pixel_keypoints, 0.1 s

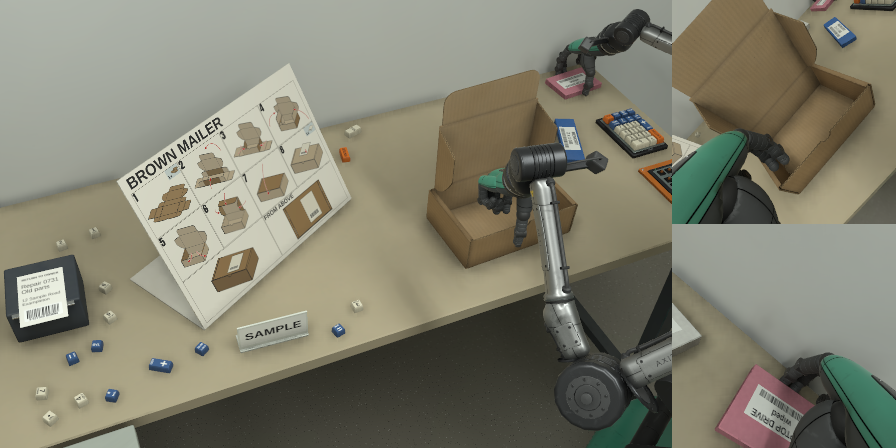R 565 -340 1869, -1 71 70, -46 -63 63, 72, tips 15 3 124, 24 91 126, 6 91 125, -10 40 65, -21 40 59. L 293 -3 1331, 3 78 63, 15 62 -77, 71, tips 15 -4 125, 24 -89 125, 7 -90 125, -10 -40 66, -22 -39 60. Base. Camera 1089, 0 -71 -70

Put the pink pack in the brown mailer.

R747215498746294500726270495t501521499i499490500m500490499r500500498l500500498 L680409500680522498663471501t501501500i500500500m500500500r500500499l500500500 B500500500
